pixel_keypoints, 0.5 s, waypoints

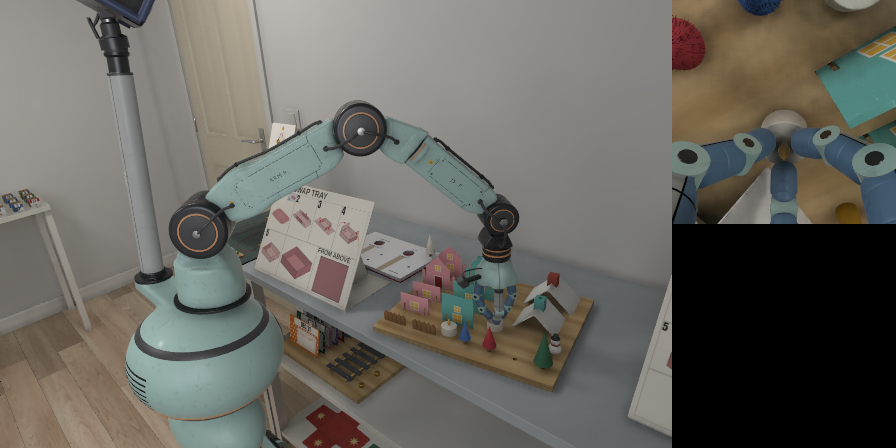R 369 210 1109, 11 92 38, 14 -39 91, 14, tips 0 -15 147, 12 7 147, -14 8 147. Base. Camera 701, -10 -92 -38

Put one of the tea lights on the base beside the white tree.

R658565500658637506657630494t500508499i491495498m509495498 B500500500
